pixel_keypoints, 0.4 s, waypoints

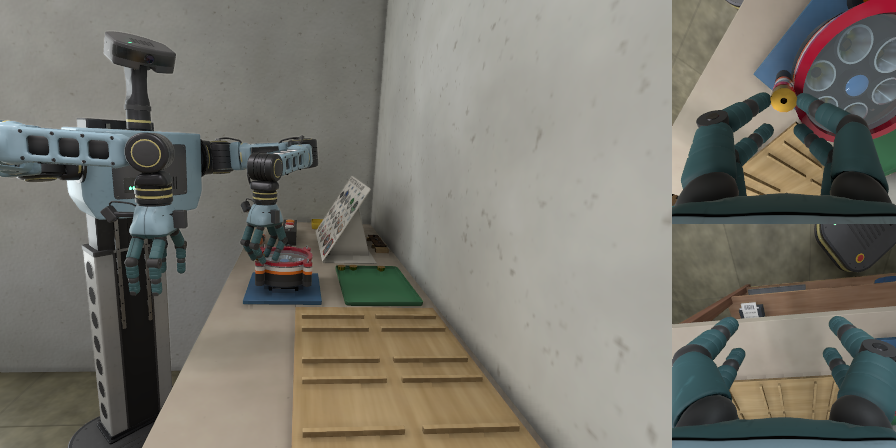R -321 94 672, -4 97 22, -1 -22 98, 87, tips 19 -52 131, 19 52 131, -19 52 131, -19 -52 131. L -180 79 933, -5 97 22, 67 -13 73, 23, tips 18 19 131, 19 -20 131, -19 -19 131, -19 19 131. Base. Camera 422, 5 -97 -23

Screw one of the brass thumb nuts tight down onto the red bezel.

R320479500309594495336560503t500500500i500500500m500500500r500500500 L429476500432544494424547507t500489495i500518493m500517493r500483493
